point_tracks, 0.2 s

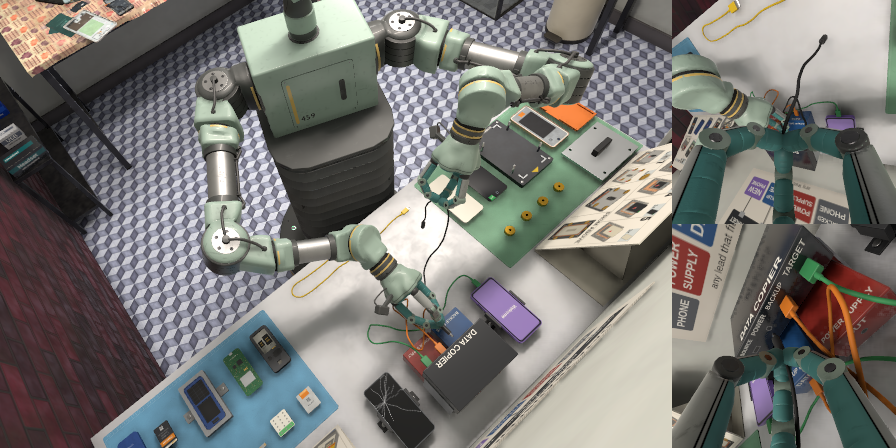R 218 208 989, 71 71 3, -18 14 97, 0, tips 0 -7 146, 6 2 147, -5 1 148. L 216 -46 953, -18 79 59, 61 -38 69, 0, tips 0 6 133, 7 -5 134, -7 -4 134. Base. Camera 1873, -12 -47 -87
0: (397.0, 280.3, 0.985)
1: (437.7, 319.7, 0.979)
2: (434.1, 319.0, 0.999)
3: (0.000, -0.007, 0.146)
4: (0.006, 0.002, 0.147)
5: (-0.005, 0.001, 0.148)
10: (458.3, 150.2, 0.882)
11: (440.8, 199.2, 0.960)
12: (436.4, 202.6, 0.946)
13: (0.000, 0.006, 0.133)
14: (0.007, -0.005, 0.134)
15: (-0.007, -0.004, 0.134)
base: (0.000, 0.000, 0.000)

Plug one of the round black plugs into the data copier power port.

0: (398.4, 280.2, 0.986)
1: (441.2, 320.2, 0.967)
2: (433.8, 319.2, 1.008)
3: (0.000, 0.010, 0.136)
4: (-0.019, -0.011, 0.128)
5: (0.021, -0.013, 0.128)
10: (458.3, 150.2, 0.882)
11: (441.0, 199.1, 0.960)
12: (436.3, 202.7, 0.945)
13: (0.000, -0.006, 0.123)
14: (-0.009, 0.005, 0.119)
15: (0.009, 0.005, 0.119)
